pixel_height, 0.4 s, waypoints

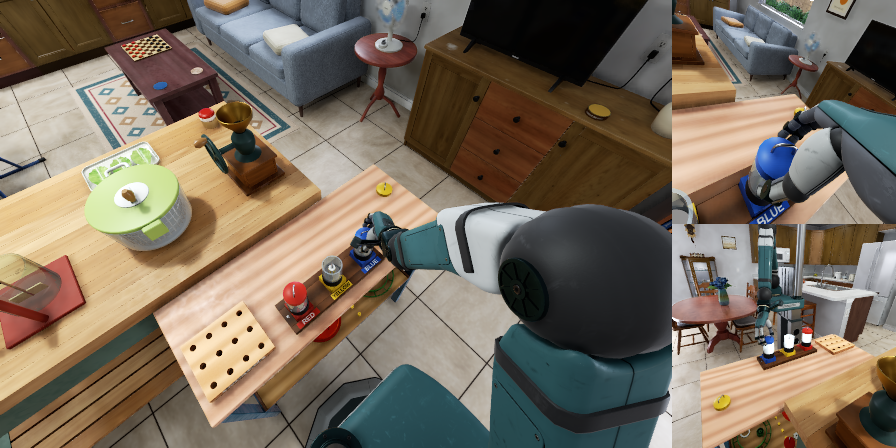R 81 671 393, -34 93 12, 25 -3 97, 61, tips 15 9 124, 23 84 125, 6 85 125. Base. Head 50 57. Camera 805, 0 84 54, 100 0 0

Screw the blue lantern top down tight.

R364236134506423436499t500501500i500499500m500500500 B500500500 E497500
